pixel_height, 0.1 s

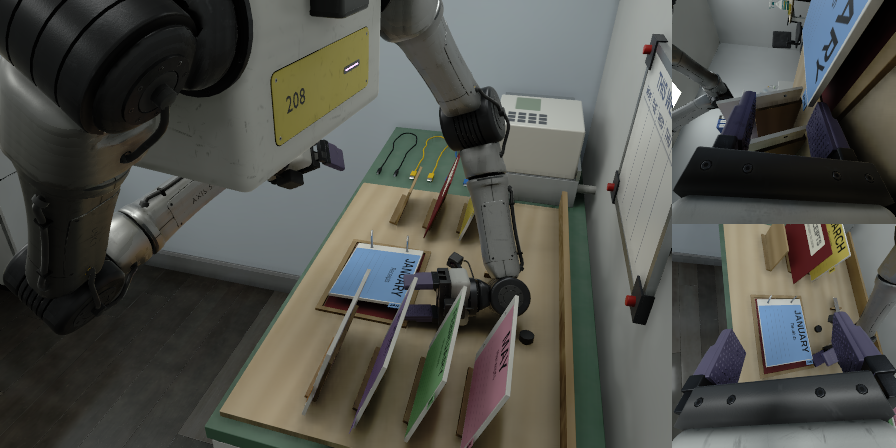R -48 436 904, 55 55 63, 83 -47 -31, 94. L 124 655 807, -100 4 5, 3 100 -8, 56. Base. Camera 721, -1 52 85, 100 2 0

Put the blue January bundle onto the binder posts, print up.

R313167285 L416292089497493493499 B500500500
